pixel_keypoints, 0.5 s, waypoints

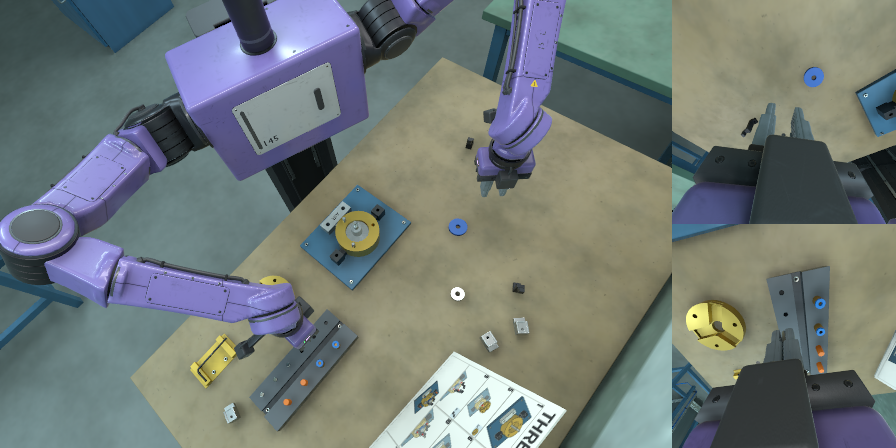R -69 220 809, 15 42 89, 73 56 -39, 6. L 331 -75 830, 16 40 90, -99 5 15, 25. Base. Camera 898, -15 -41 -90

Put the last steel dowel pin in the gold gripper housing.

R505490523509523519517532522 L668398500 B500500500
